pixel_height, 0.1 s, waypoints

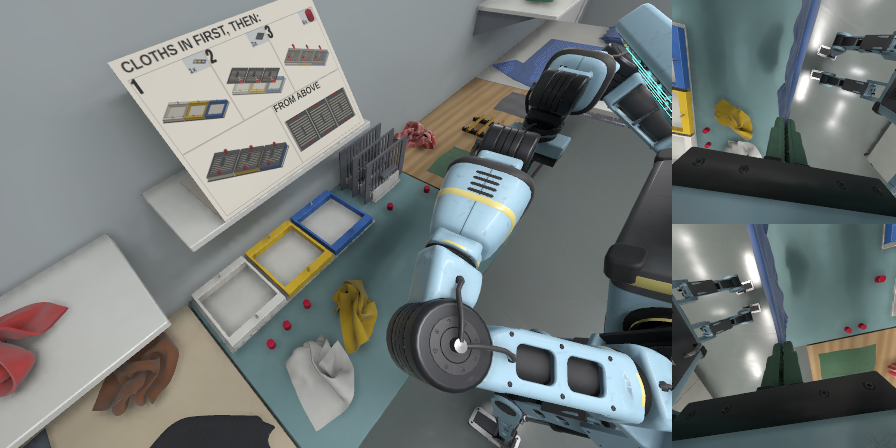R 386 509 543, 1 100 0, -72 1 70, 2. L 235 510 382, 0 100 -1, 72 0 -69, 2. Base. Camera 821, -7 76 65, 100 9 0

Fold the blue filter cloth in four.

R517178311500499500498 L472235309500500500498 B500500500
